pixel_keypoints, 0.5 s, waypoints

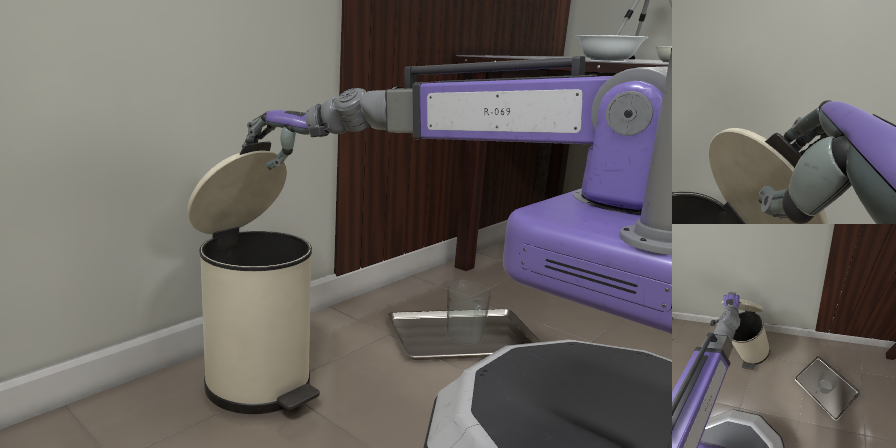R -159 -148 1253, -55 71 44, -75 -65 13, 50, tips 15 15 122, 21 80 123, 4 80 123, -12 81 119, -27 82 106. Camera 787, 3 -96 -29

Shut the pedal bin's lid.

R486399496457476487432441473t500500500i500500500m500500500l500500500
